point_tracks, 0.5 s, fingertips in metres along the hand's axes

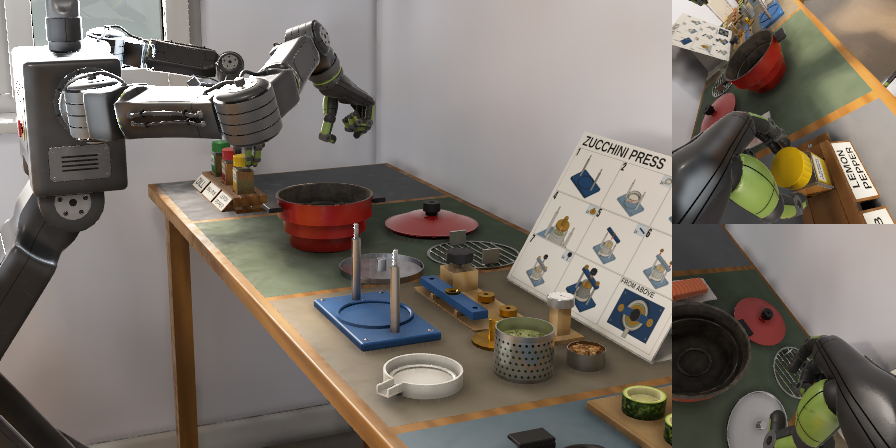R 17 -152 1966, 1 96 27, 73 -19 66, 30, tips 16 16 107, 16 78 107, 6 43 75, -10 40 66, -21 39 59. L -211 -153 2441, 1 96 27, -48 -23 84, 56, tips 15 -11 124, 24 -82 126, 7 -82 126, -10 -40 64, -22 -40 58. Base. Camera 611, -1 -96 -27
0: (343.9, 77.6, 1.933)
1: (334.4, 143.6, 1.949)
2: (353.7, 139.9, 1.982)
3 thumb: (0.016, 0.016, 0.107)
4 index: (0.016, 0.078, 0.107)
5 middle: (0.006, 0.043, 0.075)
6 ring: (-0.010, 0.040, 0.066)
7 little: (-0.021, 0.039, 0.059)
10: (242.4, 105.7, 2.409)
11: (237.4, 154.2, 2.473)
12: (250.8, 160.0, 2.409)
13 thumb: (0.015, -0.011, 0.124)
14 index: (0.024, -0.082, 0.126)
15 middle: (0.007, -0.082, 0.126)
16 ring: (-0.010, -0.040, 0.064)
17 little: (-0.022, -0.040, 0.058)
base: (0.000, 0.000, 0.000)

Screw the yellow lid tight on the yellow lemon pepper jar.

0: (343.9, 77.9, 1.933)
1: (334.3, 143.9, 1.950)
2: (353.7, 140.2, 1.982)
3 thumb: (0.016, 0.015, 0.107)
6 ring: (-0.010, 0.040, 0.065)
7 little: (-0.022, 0.039, 0.058)
10: (241.7, 106.0, 2.411)
11: (227.7, 156.5, 2.453)
12: (259.0, 157.9, 2.435)
16 ring: (-0.010, -0.041, 0.066)
17 little: (-0.021, -0.039, 0.060)
